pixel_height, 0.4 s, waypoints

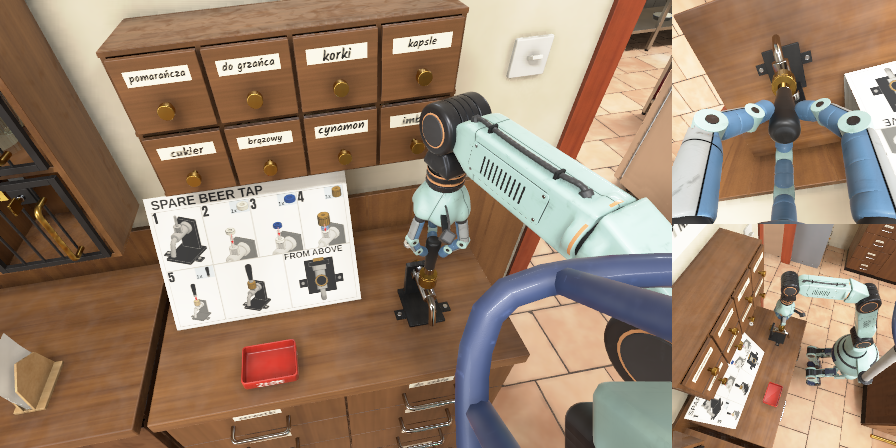R 146 530 478, -1 100 0, -81 0 59, 22, tips 0 -19 146, 16 11 146, -16 10 146. Base. Camera 746, -4 69 72, 100 6 0

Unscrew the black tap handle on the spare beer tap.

R432245217501397500486t500514494i484486490m516491491
